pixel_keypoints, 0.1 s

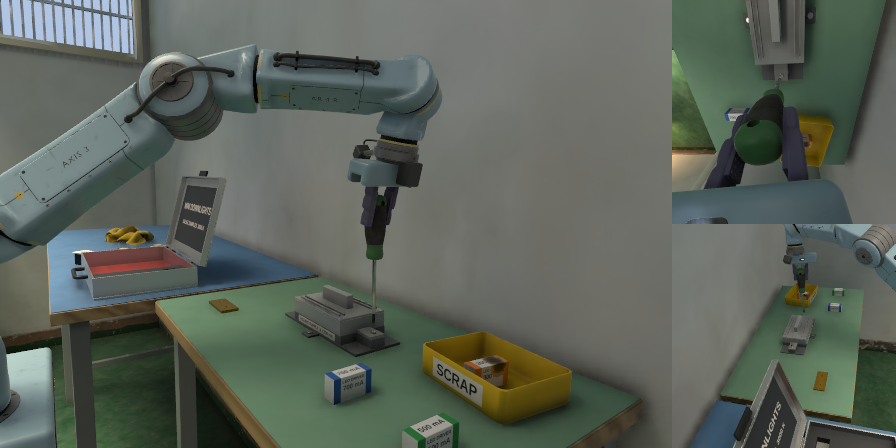R 74 -11 677, -17 95 25, 73 -5 68, 31. Base. Camera 278, 1 -99 -12

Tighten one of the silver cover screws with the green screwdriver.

R561374513538487501548485504 B500500500
